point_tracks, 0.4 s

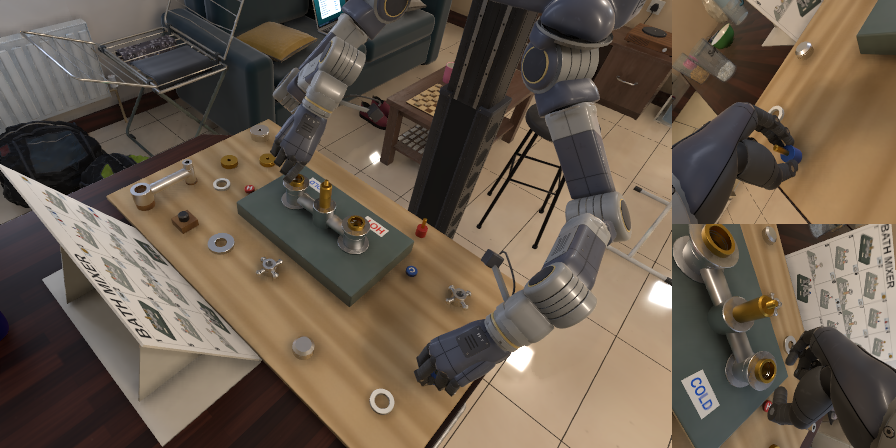R -92 -113 888, -39 43 81, -31 77 -56, 18, tips 16 24 106, 17 70 108, 6 44 74, -10 40 66, -21 39 60. L 169 244 703, -9 69 72, 95 -15 27, 17, tips 15 -31 124, 24 -63 125, 6 -64 125, -10 -40 62, -21 -40 57. Base. Camera 713, 7 -68 -73
0: (310.5, 133.9, 0.790)
1: (294.2, 162.3, 0.898)
2: (287.4, 175.2, 0.877)
3: (0.016, 0.024, 0.106)
4: (0.017, 0.070, 0.108)
5: (0.006, 0.044, 0.074)
6: (-0.010, 0.040, 0.066)
7: (-0.021, 0.039, 0.060)
10: (459.5, 334.6, 0.616)
11: (447.2, 368.0, 0.708)
12: (427.2, 373.4, 0.698)
13: (0.015, -0.031, 0.124)
14: (0.024, -0.063, 0.125)
15: (0.006, -0.064, 0.125)
16: (-0.010, -0.040, 0.062)
17: (-0.021, -0.040, 0.057)
base: (0.000, 0.000, 0.000)

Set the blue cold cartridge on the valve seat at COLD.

0: (277.6, 101.2, 0.810)
1: (269.5, 137.6, 0.917)
2: (264.1, 149.9, 0.894)
3: (0.016, 0.023, 0.106)
7: (-0.021, 0.039, 0.059)
10: (462.1, 295.0, 0.579)
11: (444.6, 336.8, 0.668)
12: (432.1, 339.9, 0.662)
13: (0.016, -0.041, 0.122)
14: (0.023, -0.057, 0.124)
15: (0.006, -0.059, 0.123)
16: (-0.010, -0.040, 0.058)
17: (-0.021, -0.040, 0.053)
